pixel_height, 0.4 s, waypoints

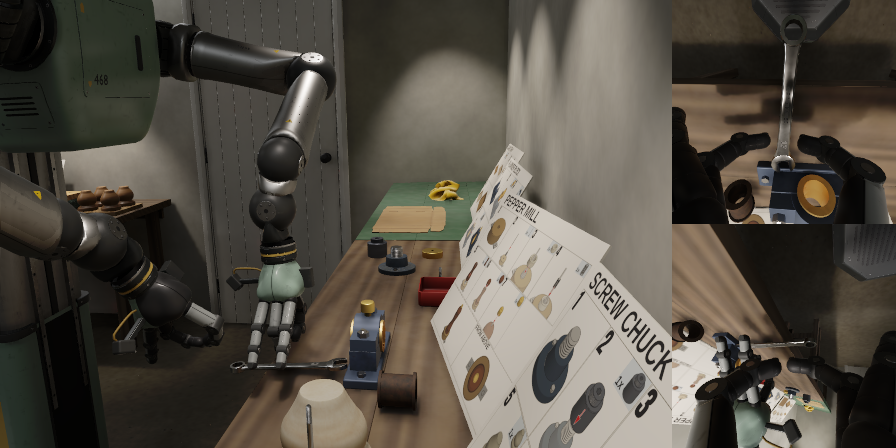R -213 347 782, 46 81 37, -84 27 47, 5, tips 0 -12 129, 23 102 129, 0 10 131, -23 101 131. L -92 389 858, 7 99 -8, 27 5 96, 27, tips 0 23 129, 23 -103 129, 0 -22 131, -23 -102 129. Base. Camera 435, -1 21 98, 100 4 0

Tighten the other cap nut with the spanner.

R206343088500500500499t500500500i500500500m500500500r500503497 L287350036500500500501t500500500i500500500m500500500r500500500 B500500500
